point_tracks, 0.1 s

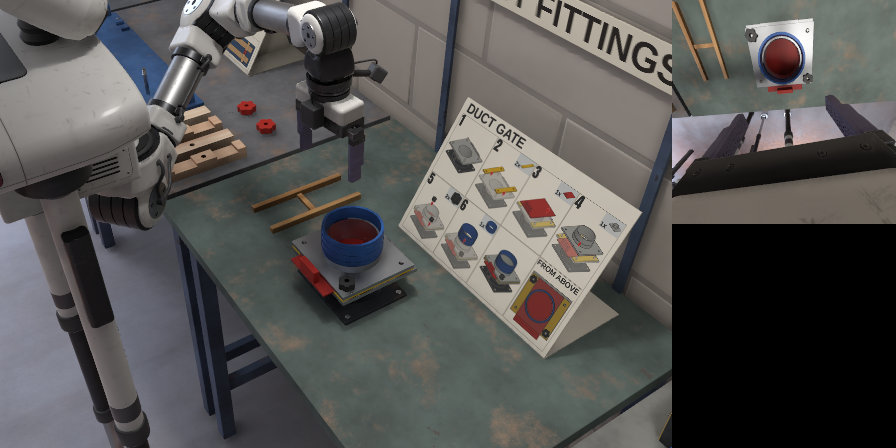R -10 -108 1230, 0 77 64, 66 48 -57, 110. Base. Camera 1030, 1 -76 -65
0: (328.3, 91.4, 1.153)
1: (303.3, 139.5, 1.267)
2: (355.6, 174.1, 1.193)
base: (0.000, 0.000, 0.000)

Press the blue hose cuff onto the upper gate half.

done
